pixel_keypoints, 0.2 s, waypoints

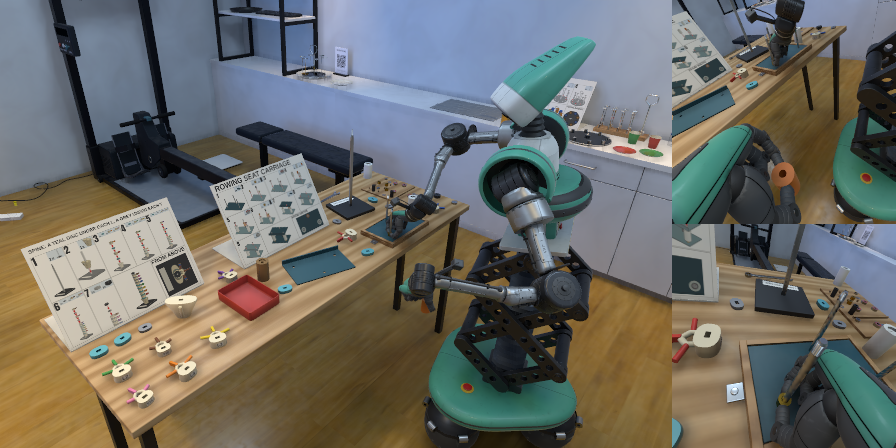R 202 45 1794, -35 85 39, -21 -48 85, 4, tips 17 33 107, 20 58 108, 6 45 63, -10 43 56, -22 42 51. L 257 227 1355, 32 77 56, 30 47 -83, 12, tips 17 -28 107, 18 -64 108, 6 -45 63, -10 -43 56, -22 -42 51. Base. Camera 940, 1 -87 -49

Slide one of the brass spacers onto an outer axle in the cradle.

R565476501553520498550513503t500498500i500501500m500500500r500500500l501499501 L579573500590620504587614496t500494497i501509496m500501500r500501500l500500500 B500500500
